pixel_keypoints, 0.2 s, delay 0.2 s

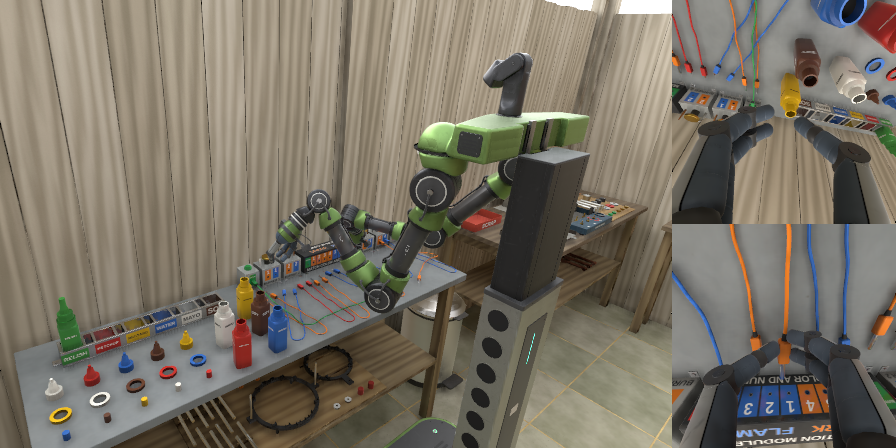R 67 158 1867, -15 91 39, -69 19 -70, 6, tips 0 -12 143, 12 11 146, -12 12 146. L -190 108 1382, -41 72 56, -61 24 -76, 22, tips 0 20 145, 12 -19 147, -12 -19 147. Base. Camera 902, 5 -92 -38

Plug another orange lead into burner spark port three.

R520497489514532491512534495t500515493i500486494m500486494 L454509500435552497446545502t500500500i500500500m500500500 B500500500
